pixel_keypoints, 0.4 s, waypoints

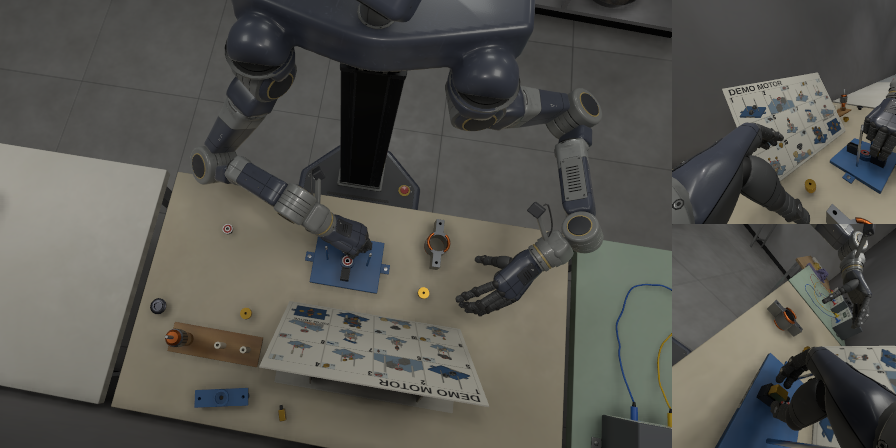R 34 50 1120, 1 43 90, 99 14 -8, 25, tips 14 26 124, 24 66 126, 6 66 126, -10 41 58, -22 41 53. L 293 120 1000, -62 17 77, 48 -70 54, 96, tips 15 12 123, 21 -106 124, 4 -106 125, -13 -107 122, -28 -104 102. Base. Camera 2010, -1 -27 -96

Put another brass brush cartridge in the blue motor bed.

R514497496502526497523531496t501497500i500504500m500504500r500499506l501498504 L684574500 B500500500
